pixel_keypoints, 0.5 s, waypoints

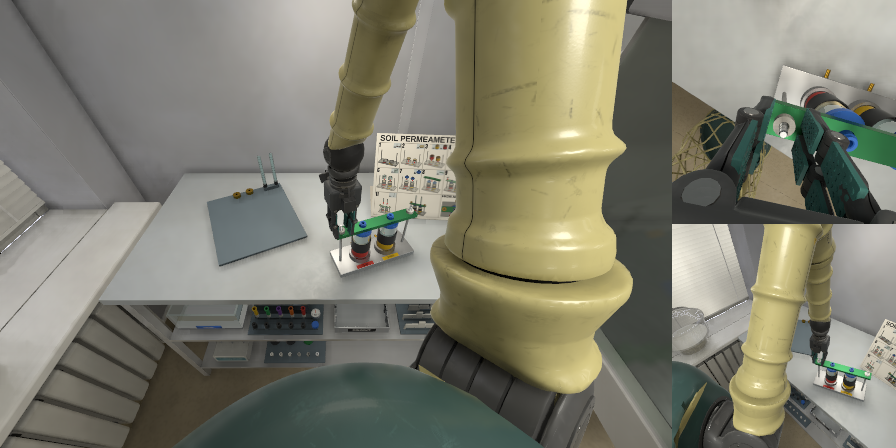R 15 7 733, -1 70 71, 93 -25 26, 30. Head -39 45. Camera 706, 0 -70 -71

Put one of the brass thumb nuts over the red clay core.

R490419480482478485497473480 E501500
